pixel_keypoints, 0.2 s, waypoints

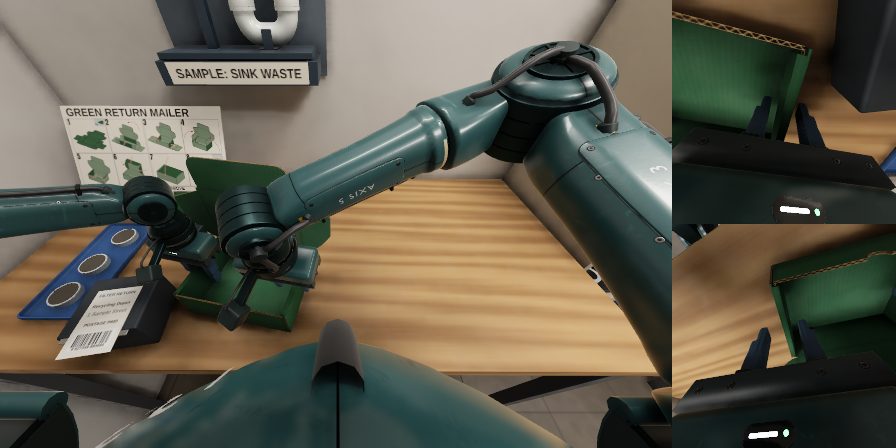R -79 106 409, 4 52 85, -98 -14 13, 40. L -286 110 495, 0 70 71, -98 -15 15, 35. Base. Head 0 45. Camera 460, 0 -71 -71

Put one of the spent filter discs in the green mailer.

R438548501472590500441581501 L324512396350557439376565435 B500500500
